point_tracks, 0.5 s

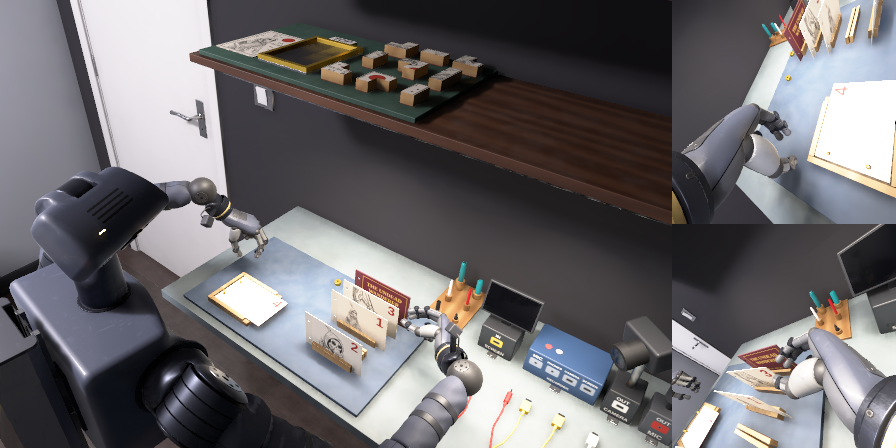R 177 227 1243, -77 -15 63, 62 -43 65, 18, tips 15 31 124, 24 63 125, 6 63 125, -10 40 66, -21 39 60. L -246 79 1449, -3 82 57, -99 4 -10, 32, tips 15 -23 125, 24 -70 125, 6 -70 125, -10 -40 67, -21 -39 59. Base. Camera 1002, 3 -82 -57
0: (453.9, 331.6, 1.168)
1: (404.4, 321.8, 1.231)
2: (412.7, 313.2, 1.255)
3: (0.015, 0.031, 0.124)
4: (0.024, 0.063, 0.125)
5: (0.006, 0.063, 0.125)
6: (-0.010, 0.040, 0.066)
7: (-0.021, 0.039, 0.060)
10: (244.1, 216.0, 1.380)
11: (237.8, 251.7, 1.446)
12: (256.6, 250.9, 1.451)
13: (0.015, -0.023, 0.125)
14: (0.024, -0.070, 0.125)
15: (0.006, -0.070, 0.125)
16: (-0.010, -0.040, 0.067)
17: (-0.021, -0.039, 0.059)
base: (0.000, 0.000, 0.000)

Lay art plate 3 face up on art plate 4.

0: (450.9, 335.3, 1.179)
1: (402.1, 325.4, 1.242)
2: (410.3, 316.9, 1.266)
6: (-0.010, 0.041, 0.066)
10: (244.0, 216.0, 1.380)
11: (237.7, 251.7, 1.446)
12: (256.6, 250.9, 1.451)
15: (0.006, -0.071, 0.125)
17: (-0.022, -0.039, 0.059)
